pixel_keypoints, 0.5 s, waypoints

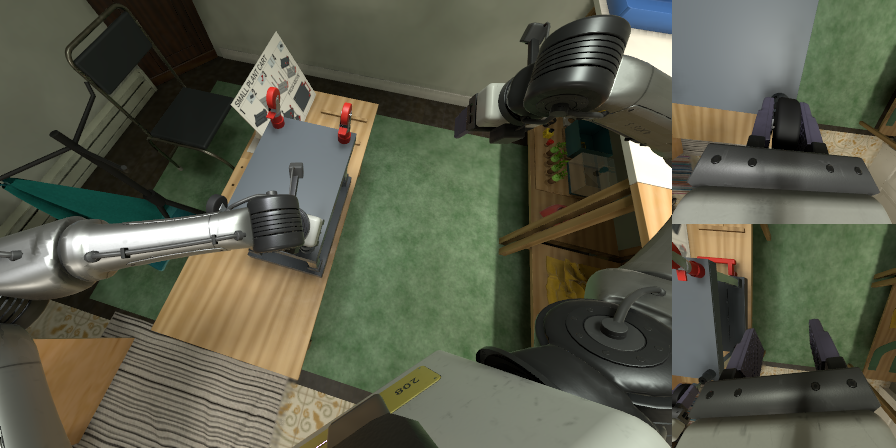R 266 -182 435, 1 -7 100, 100 2 -1, 58. L -69 7 504, 9 4 99, 96 25 -10, 26. Base. Head -29 69. Camera 868, 0 -36 -93

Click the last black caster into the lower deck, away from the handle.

R694307501 L453504537472508531464504526
